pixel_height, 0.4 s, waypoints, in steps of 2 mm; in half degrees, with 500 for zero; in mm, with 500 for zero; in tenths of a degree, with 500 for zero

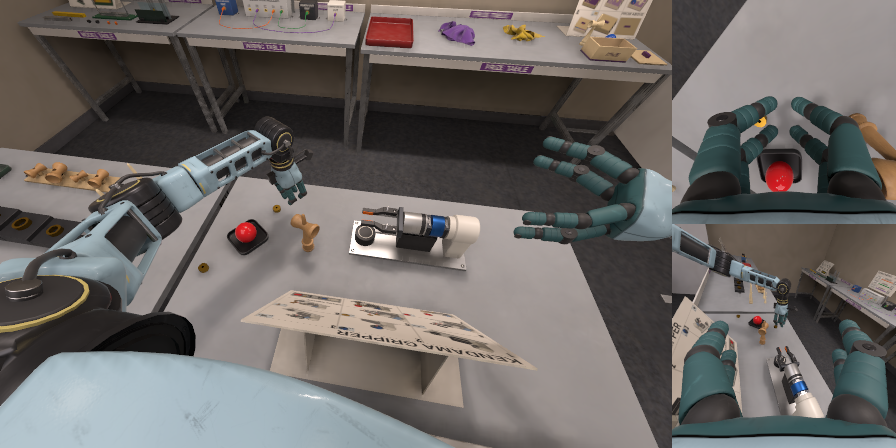R 283 258 249, -84 20 51, 47 -21 86, 112, tips 19 -66 131, 19 66 131, -19 66 131, -19 -66 131. L -131 572 522, 4 100 9, 63 5 -77, 14, tips 18 15 131, 19 -15 131, -19 -15 131, -19 15 131. Base. Camera 1481, 0 81 59, 100 0 0

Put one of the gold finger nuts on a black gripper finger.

R540187611 L273197441489484503501t500500500i500500500m500500500r500500500 B500500500
